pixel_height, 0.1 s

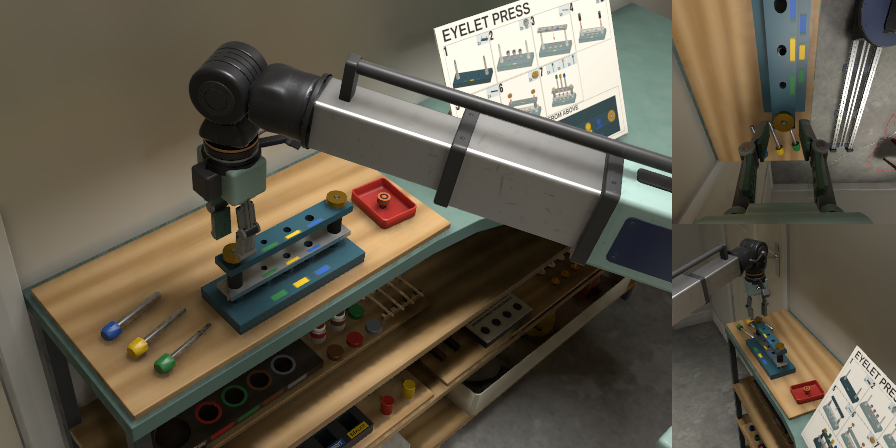R -84 692 752, 0 100 0, 68 0 -73, 38. Camera 842, 5 66 75, 100 -7 0

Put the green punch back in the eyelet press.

R232235151500428499500
